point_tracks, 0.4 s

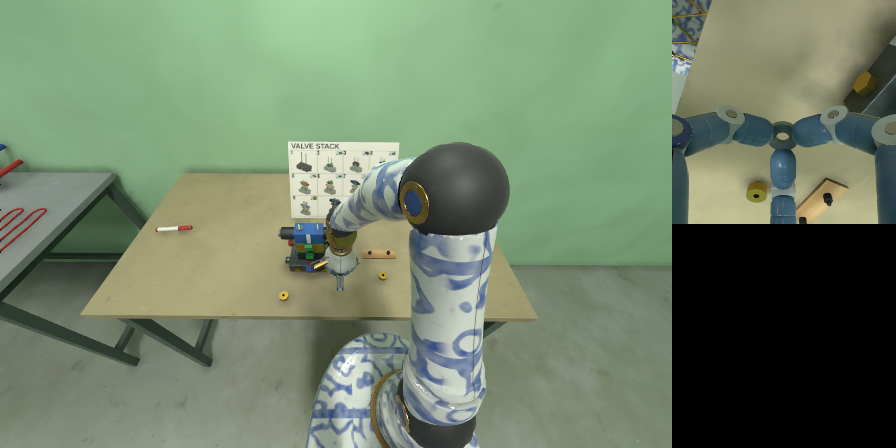R 12 161 736, -1 66 75, 1 -75 67, 16, tips 0 -17 132, 13 7 132, -14 7 132. Base. Head 0 48. Camera 732, 0 -67 -74
0: (339.8, 253.1, 0.646)
1: (338.8, 280.9, 0.724)
2: (338.8, 270.5, 0.748)
3: (0.000, -0.017, 0.132)
4: (0.013, 0.007, 0.132)
5: (-0.014, 0.007, 0.132)
base: (0.000, 0.000, 0.000)
head: (0.001, 0.839)

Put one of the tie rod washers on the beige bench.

0: (341.0, 269.1, 0.685)
1: (340.3, 291.6, 0.768)
2: (340.2, 285.5, 0.782)
3: (0.000, -0.008, 0.126)
4: (0.000, -0.001, 0.122)
5: (0.000, 0.000, 0.122)
